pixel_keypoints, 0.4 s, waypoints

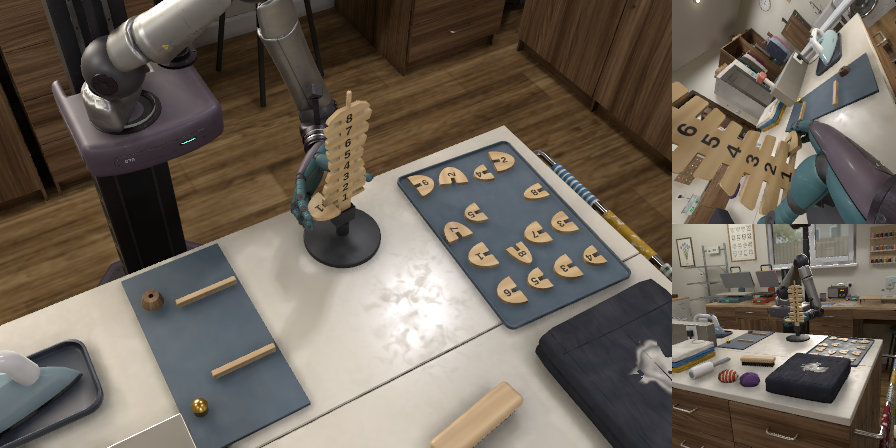R 7 -45 1291, 63 61 -48, -77 55 -32, 96, tips 15 -22 117, 22 117 117, 4 117 119, -13 115 117, -28 112 97. Base. Camera 1950, 1 -66 -75

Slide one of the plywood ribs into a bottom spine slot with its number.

R463403502527435501480483503t501521507i499484506m500493501r500495502l500496503 B500500500
